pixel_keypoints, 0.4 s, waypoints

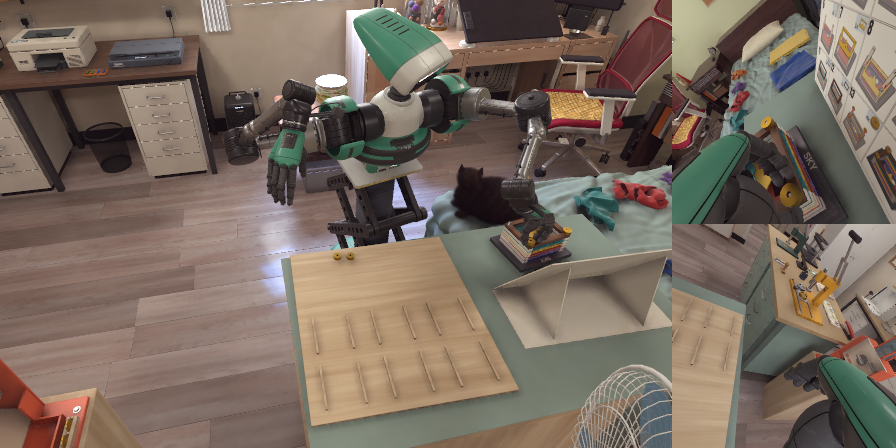R -100 -93 1039, 0 75 66, -27 64 -72, 96, tips 15 -12 123, 21 106 124, 4 106 125, -13 107 122, -28 104 102. L 560 44 1194, 0 76 65, -93 24 -27, 30, tips 15 -25 125, 23 -69 125, 6 -69 125, -10 -40 66, -22 -39 60. Base. Camera 925, 0 -75 -66

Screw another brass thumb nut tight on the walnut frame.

R456380501467424501451463501t500500500m500500500 L706475501692530494693516507t499500500i500501500m500500500r500500500l500500500 B500500500
